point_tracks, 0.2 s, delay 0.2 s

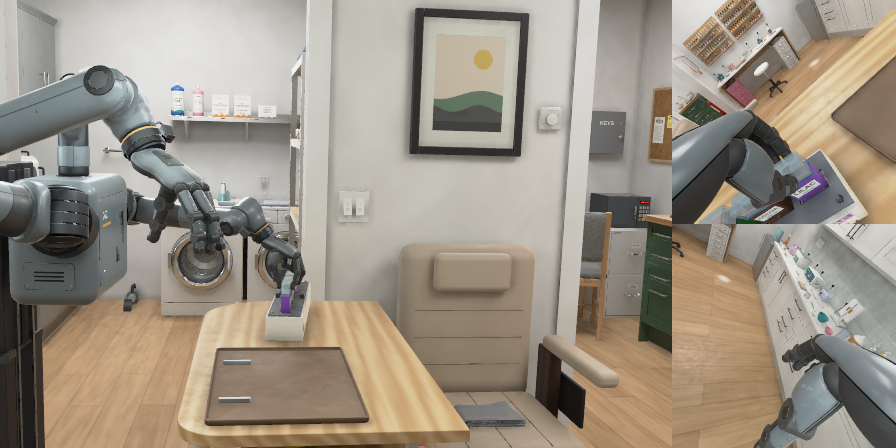R -227 22 1056, -3 99 14, 86 9 -51, 96, tips 17 -13 122, 29 106 123, 6 107 125, -18 107 121. L -135 161 1933, 2 99 13, -100 2 1, 17, tips 16 -30 123, 25 -63 125, 6 -64 124, -14 -43 56. Base. Camera 1424, 3 -99 -13
0: (181.9, 156.4, 1.039)
1: (153.6, 233.6, 1.085)
2: (212.2, 241.8, 1.026)
3: (0.017, -0.013, 0.122)
4: (0.029, 0.106, 0.123)
5: (0.006, 0.107, 0.125)
6: (-0.018, 0.107, 0.121)
10: (284.0, 238.8, 1.918)
11: (278.5, 282.6, 1.934)
12: (292.3, 282.3, 1.933)
13: (0.016, -0.030, 0.123)
14: (0.025, -0.063, 0.125)
15: (0.006, -0.064, 0.124)
16: (-0.014, -0.043, 0.056)
base: (0.000, 0.000, 0.000)

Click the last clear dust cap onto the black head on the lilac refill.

0: (182.1, 156.3, 1.039)
1: (153.8, 233.6, 1.085)
2: (212.4, 241.7, 1.026)
10: (283.8, 247.2, 1.921)
11: (281.0, 290.9, 1.937)
12: (289.3, 290.7, 1.937)
13: (0.022, -0.067, 0.106)
14: (0.023, -0.042, 0.117)
15: (0.006, -0.046, 0.116)
16: (-0.013, -0.043, 0.056)
base: (0.000, 0.000, 0.001)
